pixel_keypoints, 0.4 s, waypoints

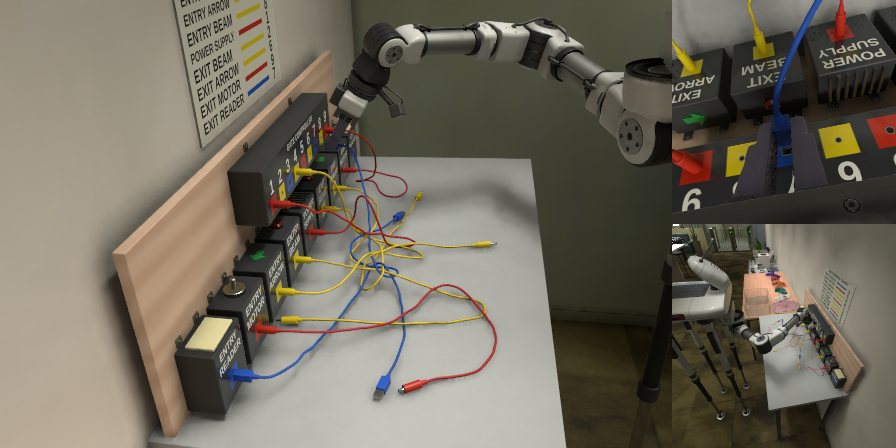R -6 -168 1252, -43 74 52, -22 47 -86, 13. Base. Camera 643, -8 -88 -47

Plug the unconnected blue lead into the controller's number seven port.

R522303501496374497494379505 B500500500
